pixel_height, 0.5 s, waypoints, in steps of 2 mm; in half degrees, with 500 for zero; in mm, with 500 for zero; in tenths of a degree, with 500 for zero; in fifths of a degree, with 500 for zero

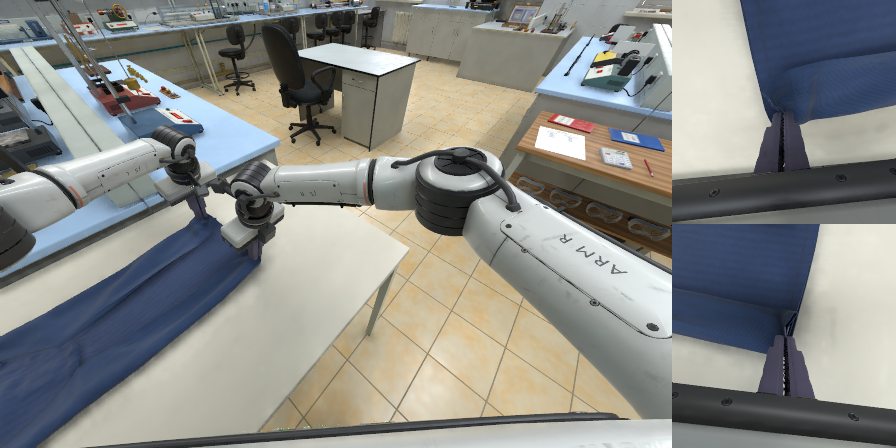R -210 483 335, -28 95 12, 57 6 82, 3. L -408 482 475, -27 95 15, -59 -4 -81, 3. Base. Head -3 48. Camera 1333, 0 74 67, 100 0 0

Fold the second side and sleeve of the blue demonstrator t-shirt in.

R249243446498500503501 L191203447502502500501 B500500500
